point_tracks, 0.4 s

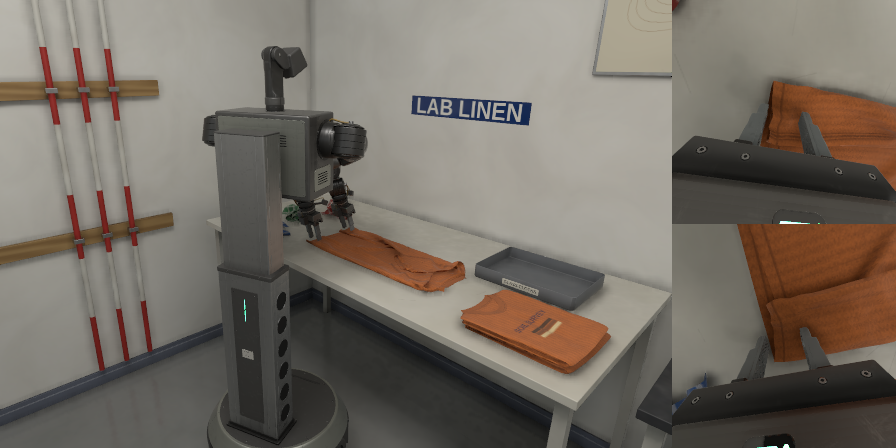R -92 54 2031, 21 88 43, 66 20 -73, 45. L 56 11 2156, 26 85 46, 65 20 -73, 44. Base. Camera 736, 1 -95 -32
0: (307.5, 210.9, 1.980)
1: (309.4, 233.6, 2.055)
2: (318.6, 236.8, 2.008)
10: (340.6, 203.1, 2.101)
11: (351.7, 226.9, 2.133)
12: (342.5, 224.1, 2.180)
base: (0.000, 0.000, 0.000)

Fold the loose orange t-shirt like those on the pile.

0: (307.5, 214.0, 1.984)
1: (309.4, 236.6, 2.059)
2: (318.5, 239.9, 2.012)
10: (340.5, 206.1, 2.104)
11: (351.6, 229.7, 2.137)
12: (342.4, 226.8, 2.184)
